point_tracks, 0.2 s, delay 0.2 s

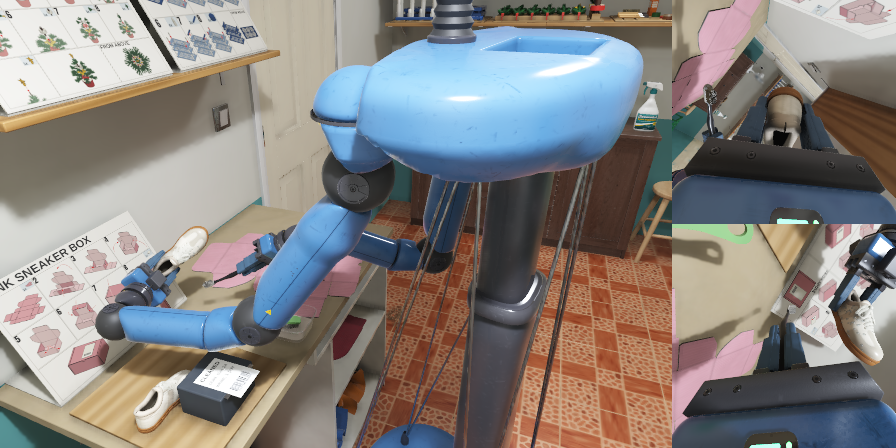R -239 116 1213, -82 47 32, -51 -37 -78, 9. L -425 100 1170, 16 -47 87, -58 -76 -30, 45. Base. Camera 807, -3 -89 -46
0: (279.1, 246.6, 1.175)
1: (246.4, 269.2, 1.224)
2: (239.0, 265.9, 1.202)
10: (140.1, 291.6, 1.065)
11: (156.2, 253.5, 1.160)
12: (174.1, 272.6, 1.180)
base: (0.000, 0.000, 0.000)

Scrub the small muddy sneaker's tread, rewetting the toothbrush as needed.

0: (288.6, 242.2, 1.166)
1: (257.4, 268.3, 1.214)
2: (253.4, 269.5, 1.195)
10: (140.2, 291.5, 1.065)
11: (157.6, 254.8, 1.161)
12: (172.9, 271.0, 1.178)
